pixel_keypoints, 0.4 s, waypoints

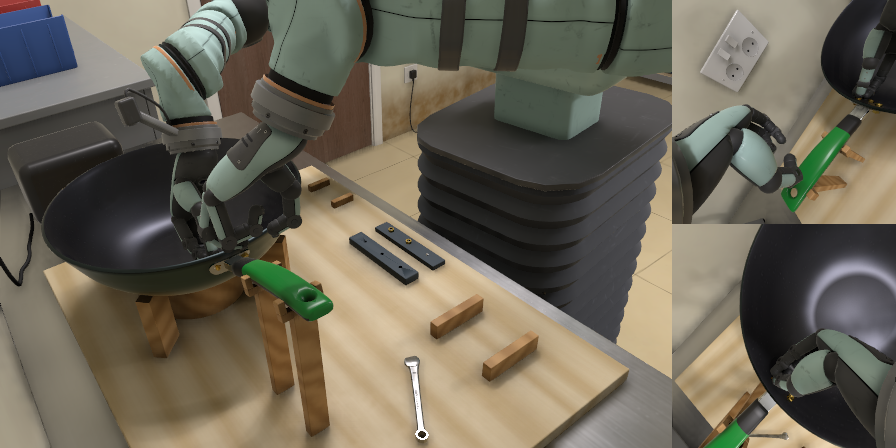R -139 30 656, 45 80 -41, -38 58 72, 0, tips 10 37 103, 18 44 104, 3 48 104. L -66 18 526, 18 81 56, 91 -36 23, 9, tips 14 -24 90, 15 -55 92, 5 -37 62. Base. Camera 1397, -7 -83 -56

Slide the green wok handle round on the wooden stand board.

R325374526t501500499i500500500m500500500 L387345500442518501406539499t500499500i499500500m500500500 B500500500
